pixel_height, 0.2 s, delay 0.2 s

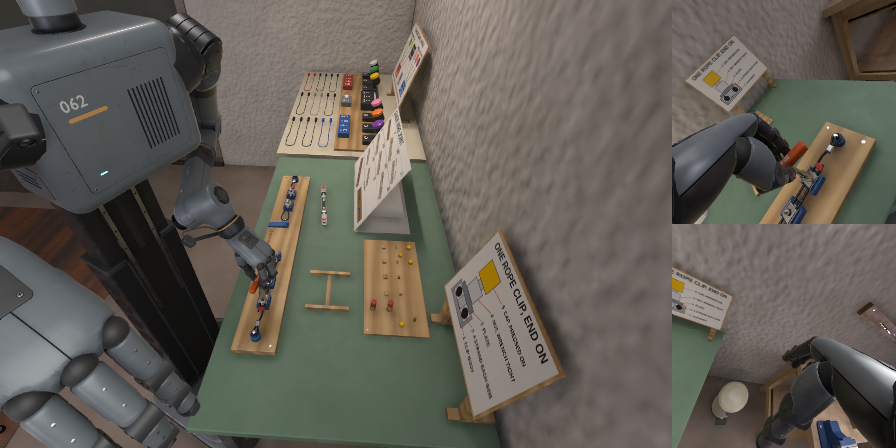R -164 262 106, 0 100 0, 88 0 -47, 96, tips 17 -13 122, 29 106 123, 6 107 125, -18 107 121. L -183 662 511, 1 100 1, -90 0 44, 9, tips 17 -35 124, 25 -62 125, 6 -59 124, -13 -40 65. Base. Camera 794, 1 68 73, 100 -2 0

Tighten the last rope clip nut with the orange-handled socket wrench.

R116377532 L257277130499590501491t502480492i499511496m500509496r500500496 B500500500
